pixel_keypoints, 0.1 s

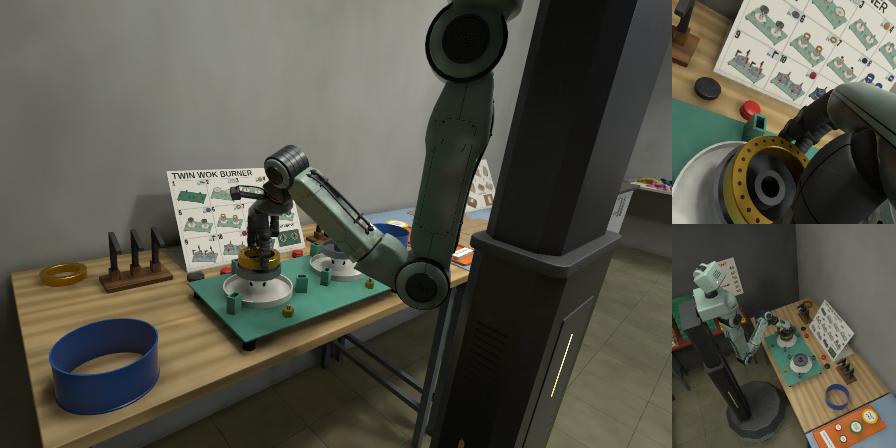R -184 68 920, -10 95 30, -37 -31 87, 93, tips 20 2 149, 31 115 152, 8 113 150, -13 51 67. Base. Camera 503, 10 -95 -30

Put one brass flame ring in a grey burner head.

R426478504427561512419538497t500517500i500497501m500485499r500500500 B500500500
